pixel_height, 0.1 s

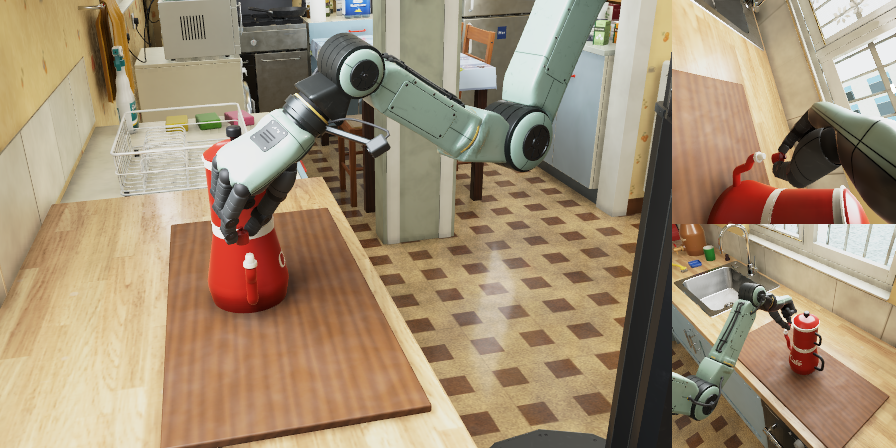R -141 367 841, -34 90 26, -71 -7 -70, 4, tips 19 40 148, 21 74 150, 9 53 79, -13 50 70. Camera 538, -1 40 92, 100 4 0

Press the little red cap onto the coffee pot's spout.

R246233165500500500496t500504499i501495499m500500501r500500501
